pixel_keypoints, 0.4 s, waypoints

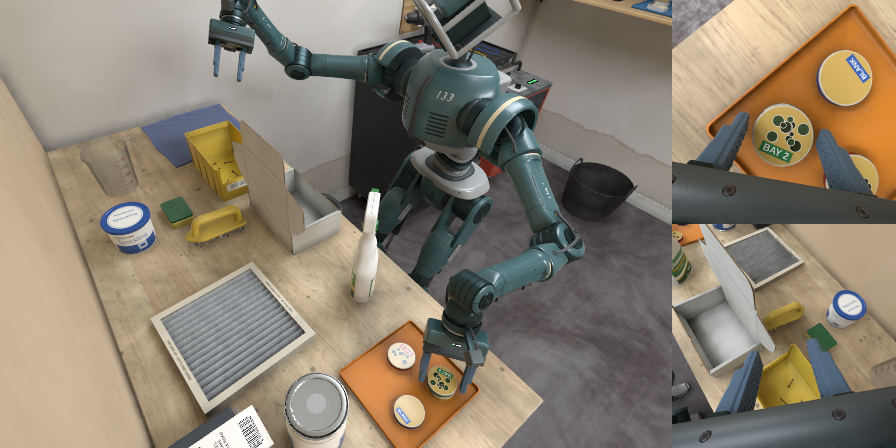R -277 -386 978, -9 100 -2, -94 -10 -34, 46. L 211 308 753, -13 91 39, -96 -21 18, 69. Base. Camera 772, 3 -71 -70

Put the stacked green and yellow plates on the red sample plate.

R396206500 L619662510585726508623742511 B500500500
